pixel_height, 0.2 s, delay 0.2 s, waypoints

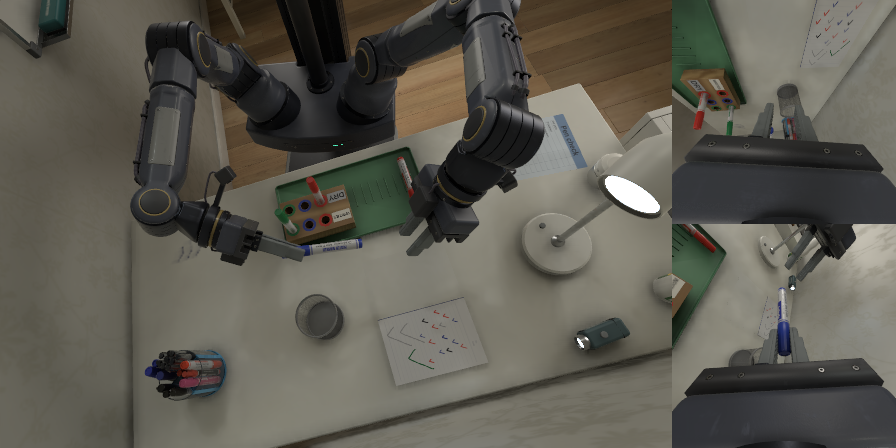R -163 550 168, 87 44 -21, 31 -83 -46, 16. L 28 568 185, -47 83 -29, 24 -20 -95, 29. Base. Camera 774, -16 92 36, 99 17 0

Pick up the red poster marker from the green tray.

R285249218481481524484 L400226189505464503500 B500500500
